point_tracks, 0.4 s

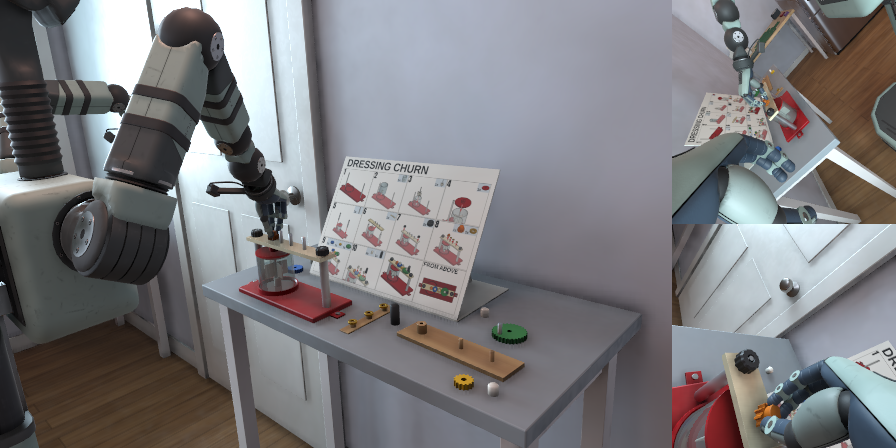R -138 15 1161, 10 93 35, 27 -36 89, 7, tips 12 28 104, 19 49 105, 4 48 104, -8 36 47. L -439 -107 1362, 7 96 28, -80 -11 59, 35, tips 13 -15 104, 20 -63 105, 5 -63 105, -8 -34 56. Base. Camera 469, -7 -96 -27
0: (263.6, 176.7, 1.119)
1: (269.1, 232.1, 1.149)
2: (273.8, 227.5, 1.173)
3: (0.012, 0.028, 0.104)
4: (0.019, 0.049, 0.105)
5: (0.004, 0.048, 0.104)
6: (-0.008, 0.036, 0.047)
10: (155.5, 133.8, 1.329)
11: (156.8, 180.3, 1.379)
12: (170.0, 181.7, 1.346)
13: (0.013, -0.015, 0.104)
14: (0.020, -0.063, 0.105)
15: (0.005, -0.063, 0.105)
16: (-0.008, -0.034, 0.056)
base: (0.000, 0.000, 0.000)

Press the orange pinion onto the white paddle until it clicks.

0: (264.3, 176.6, 1.121)
1: (270.1, 231.5, 1.152)
2: (273.6, 228.3, 1.170)
3: (0.012, 0.027, 0.104)
4: (0.019, 0.050, 0.105)
5: (0.004, 0.049, 0.104)
10: (156.5, 134.0, 1.330)
11: (157.7, 180.3, 1.380)
12: (170.9, 181.8, 1.348)
13: (0.013, -0.015, 0.105)
